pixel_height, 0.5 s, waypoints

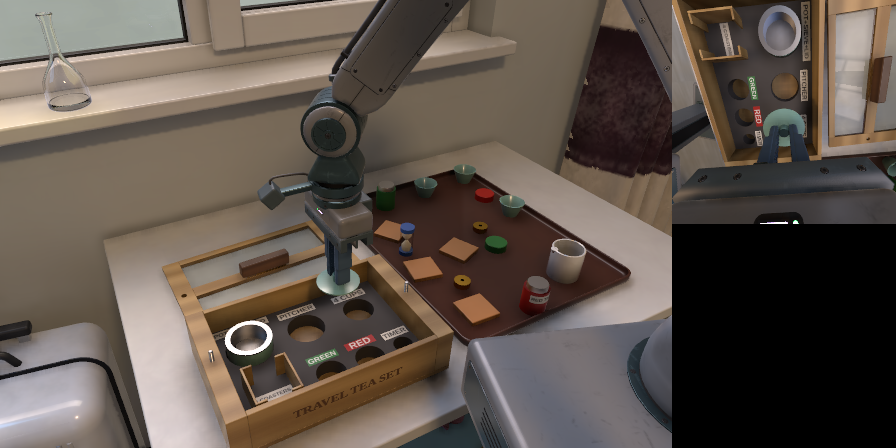R -3 466 591, 1 100 0, -45 0 89, 14. Base. Camera 594, -1 55 84, 100 1 0

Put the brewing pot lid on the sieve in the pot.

R257296122500500500494 B500500500
